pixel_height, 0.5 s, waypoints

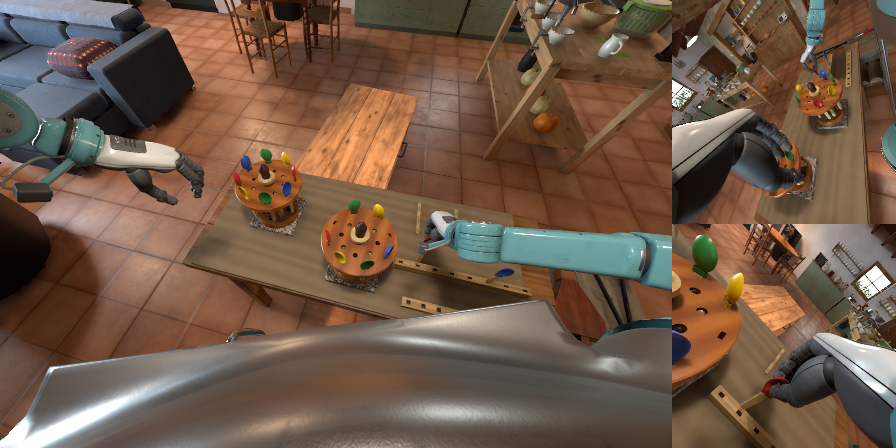R 257 571 300, 0 100 0, 14 0 99, 6, tips 15 37 125, 21 58 125, 4 58 125. L -296 357 286, 0 100 0, -86 0 -50, 28, tips 15 -25 125, 22 -68 126, 4 -68 125. Base. Camera 783, 0 85 52, 100 0 0

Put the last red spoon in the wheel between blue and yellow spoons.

R416210294501428501494t501514495i499491497m500495498 L182194425500500500501t500501500i500501500m500500500
